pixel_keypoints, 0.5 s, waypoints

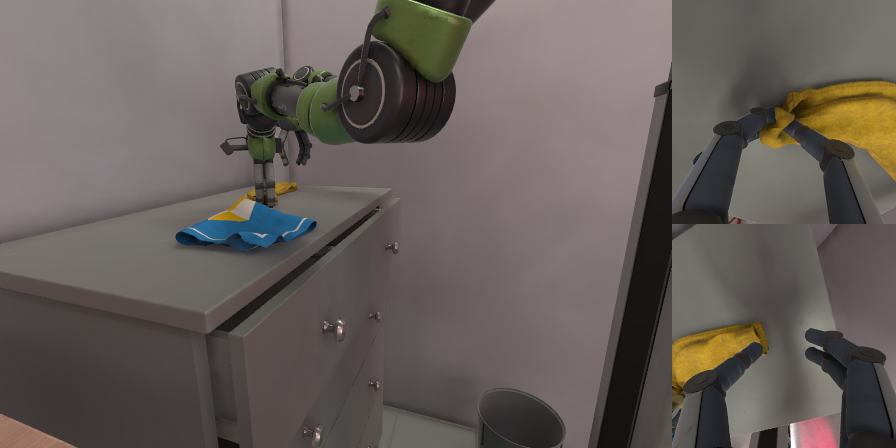R -126 -191 1030, 1 97 23, 62 -19 76, 46, tips 0 -32 145, 12 31 146, -12 31 146. L -161 -58 777, -2 95 32, -26 -32 91, 7, tips 0 6 145, 12 -9 148, -12 -28 145. Base. Camera 328, -2 -97 -24

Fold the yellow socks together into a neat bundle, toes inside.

R456341500450404504464403497t500500500i500500500m500500500 L425350552426429522426429530t500491496i500510495m500501500 B499499500
